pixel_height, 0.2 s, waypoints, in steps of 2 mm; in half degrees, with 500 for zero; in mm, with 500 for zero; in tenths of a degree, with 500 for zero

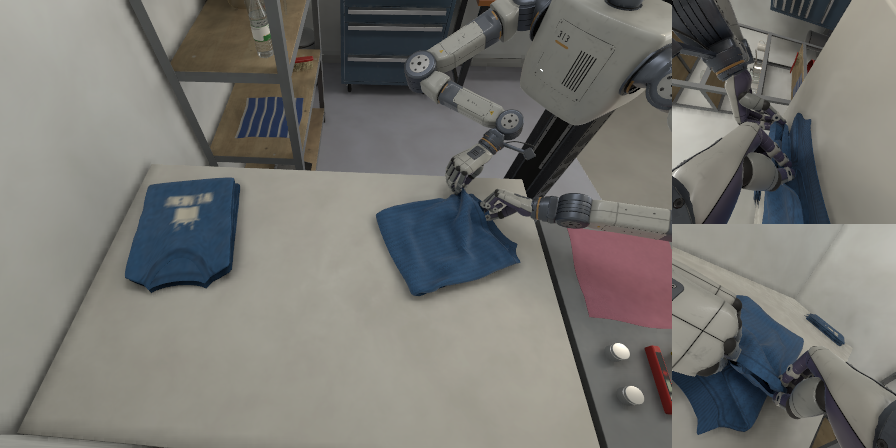R 351 805 635, -20 96 -22, -85 -28 -45, 0, tips 16 38 125, 22 52 126, 4 50 125, -13 49 122, -29 52 110. L 401 812 542, -66 74 -12, 42 24 -87, 0, tips 15 -38 126, 17 -52 126, 6 -45 63, -10 -43 56, -22 -42 51. Base. Camera 1641, -2 84 54, 100 2 0

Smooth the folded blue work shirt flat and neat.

R457188418500500500527t499486499i499517499m500520500r500517500l500518500 L480215414500500500501t502481494i503517494m500500500r500500500l500500500
